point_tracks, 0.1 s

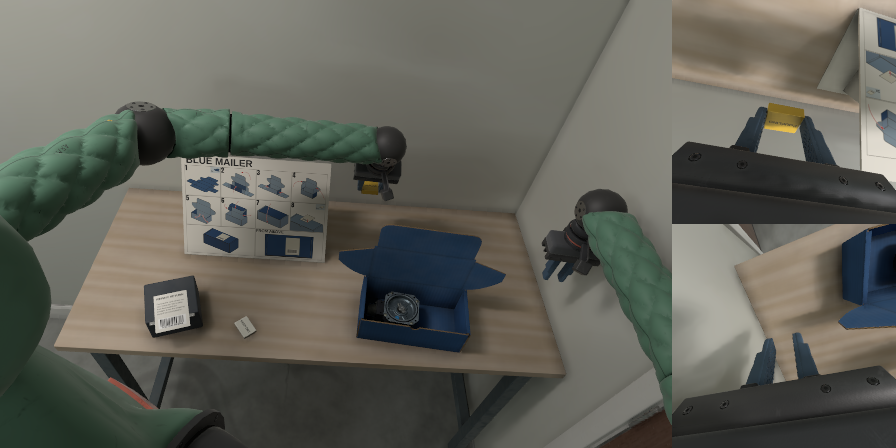R 495 114 1029, -7 66 75, -99 -13 3, 24. L 91 -99 1204, -10 35 93, -99 -10 -7, 45. Base. Camera 1882, 7 -66 -75
0: (578.3, 239.8, 0.940)
1: (563.3, 274.9, 1.028)
2: (543.9, 272.2, 1.030)
10: (378.1, 164.1, 1.092)
11: (357.5, 184.3, 1.201)
12: (381.5, 186.7, 1.206)
base: (0.000, 0.000, 0.000)

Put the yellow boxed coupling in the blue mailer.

0: (578.2, 239.7, 0.939)
1: (563.3, 274.7, 1.028)
2: (543.9, 272.1, 1.030)
10: (378.0, 166.2, 1.032)
11: (357.2, 187.9, 1.141)
12: (381.7, 190.6, 1.145)
